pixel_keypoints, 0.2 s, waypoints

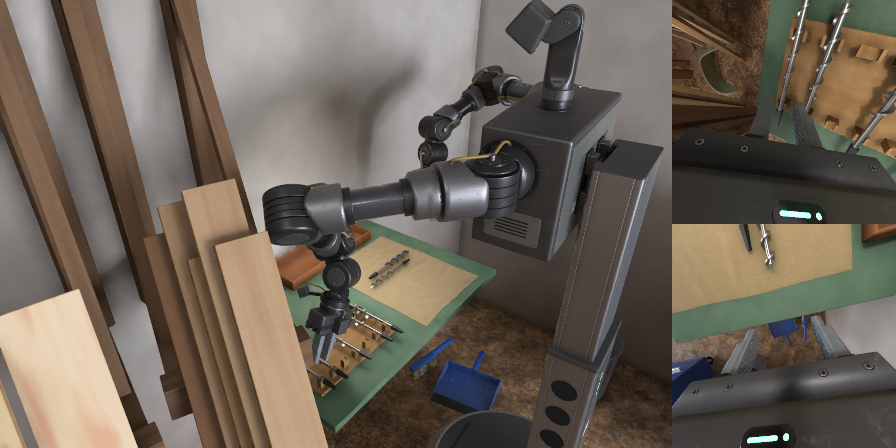R 289 -34 1717, -9 93 37, -74 -31 60, 70. L -38 313 1224, -25 95 20, 63 0 78, 27. Base. Camera 963, -5 -86 -51

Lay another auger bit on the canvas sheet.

R591432501597490500574478500 L496626501489692501477697500 B500500500
